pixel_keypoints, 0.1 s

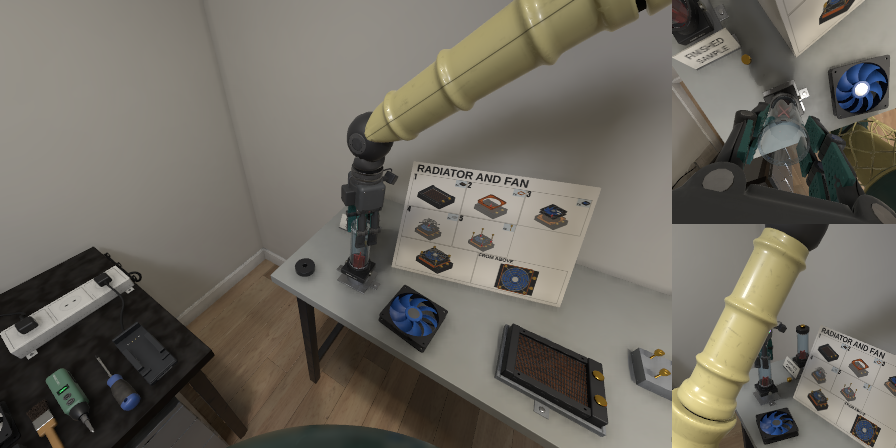R 61 18 633, -1 77 64, 29 61 -74, 48. Base. Camera 587, 0 -77 -64

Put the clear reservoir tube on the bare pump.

R527446500525499495523523504 B500500500
